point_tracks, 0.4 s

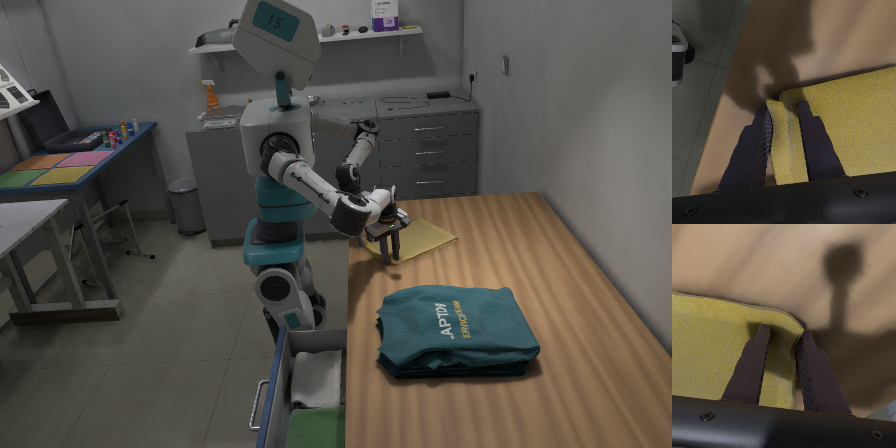R 182 114 1718, 14 79 60, -85 41 -34, 28. L 105 60 1842, 27 88 38, 84 -41 35, 27. Base. Camera 1697, -9 -89 -44
0: (387.3, 229.1, 1.646)
1: (396.1, 254.5, 1.726)
2: (384.2, 260.8, 1.710)
10: (355.8, 209.7, 1.797)
11: (370.1, 237.3, 1.850)
12: (359.1, 242.9, 1.833)
base: (0.000, 0.000, 0.000)

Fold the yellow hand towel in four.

0: (388.5, 229.5, 1.648)
1: (396.3, 255.2, 1.727)
2: (387.3, 260.0, 1.715)
10: (356.8, 209.8, 1.800)
11: (370.3, 237.6, 1.852)
12: (362.1, 242.1, 1.840)
